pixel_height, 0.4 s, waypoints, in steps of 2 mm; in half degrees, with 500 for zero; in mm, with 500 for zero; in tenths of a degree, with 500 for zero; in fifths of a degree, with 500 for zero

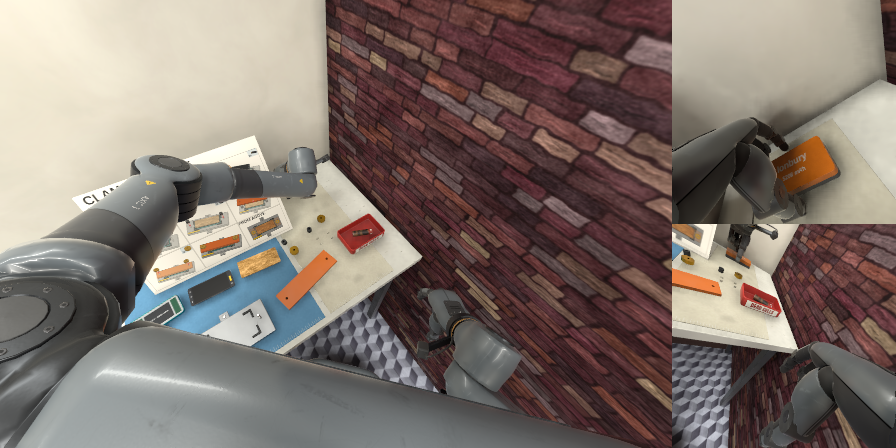R 225 629 157, 0 100 1, 6 -1 100, 53, tips 16 -1 124, 28 93 125, 6 44 75, -13 40 67. L -156 661 611, -2 100 1, 69 2 -72, 45, tips 17 -5 124, 27 -88 125, 6 -44 70, -13 -40 63. Base. Head 12 56. Camera 1505, 0 83 56, 100 0 0

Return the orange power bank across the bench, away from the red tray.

R427314438500500500499t500500500i500500500m500500499r500500500 L291183428500500500499t500500500i500500500m500501504r500500503 B500500500 E500500
